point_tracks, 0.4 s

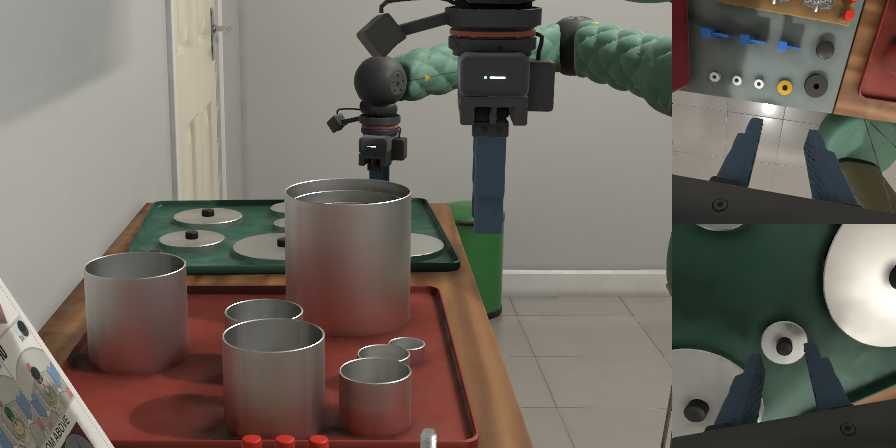R 75 -38 1933, 0 97 24, 27 -23 94, 36. L 115 -11 850, 0 97 24, 9 -24 97, 38. Base. Camera 479, 0 -97 -24
0: (378.8, 132.4, 1.904)
1: (374.5, 204.7, 1.907)
2: (382.0, 197.9, 1.959)
10: (491.0, 49.4, 0.821)
11: (484.6, 200.3, 0.878)
12: (487.8, 217.8, 0.822)
base: (0.000, 0.000, 0.000)

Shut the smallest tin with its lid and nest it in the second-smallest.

0: (378.6, 140.6, 1.908)
1: (374.3, 212.8, 1.911)
2: (381.7, 205.8, 1.963)
10: (490.9, 49.4, 0.821)
11: (484.5, 200.3, 0.878)
12: (487.7, 217.9, 0.822)
